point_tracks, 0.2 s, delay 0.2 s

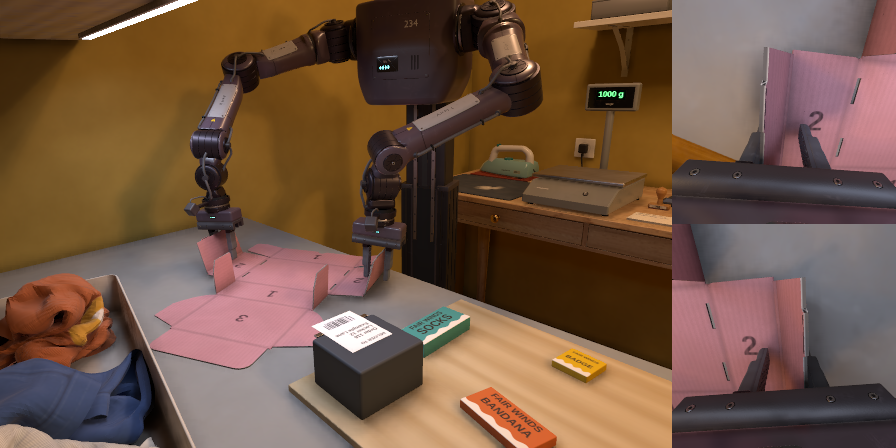R -287 79 1208, 11 96 26, -92 -1 39, 36. L 93 111 1054, -2 95 32, -92 -14 35, 36. Base. Camera 442, -4 -96 -29
0: (216.8, 208.7, 1.177)
1: (233.6, 253.5, 1.197)
2: (216.0, 252.8, 1.219)
10: (378.7, 221.6, 1.015)
11: (364.2, 269.5, 1.063)
12: (387.7, 273.9, 1.044)
base: (0.000, 0.000, 0.000)

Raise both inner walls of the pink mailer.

0: (218.0, 211.2, 1.177)
1: (228.5, 255.7, 1.207)
2: (222.2, 255.3, 1.214)
10: (377.0, 223.6, 1.018)
11: (371.1, 273.0, 1.059)
12: (379.5, 274.4, 1.052)
